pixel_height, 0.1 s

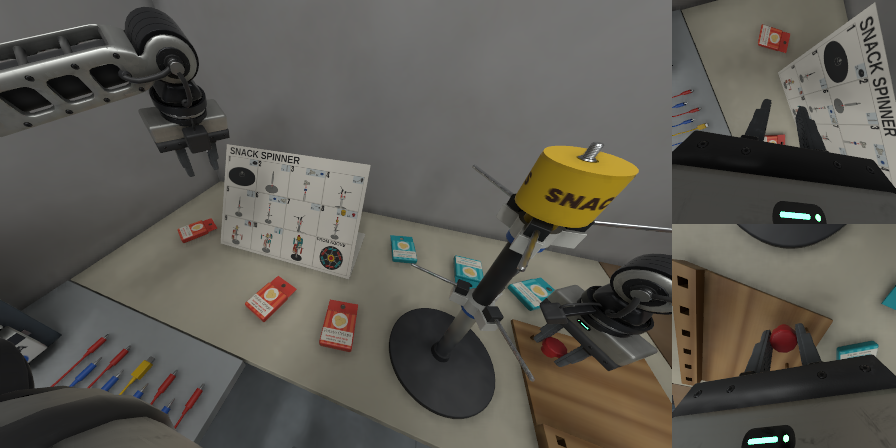R 407 449 171, 0 100 1, -24 -1 97, 32. L -271 201 421, -27 91 32, 77 0 64, 36. Base. Head 20 40. Camera 504, 0 64 77, 100 0 0

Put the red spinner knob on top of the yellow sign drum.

R556319109499477500490 L201165303 B500500500
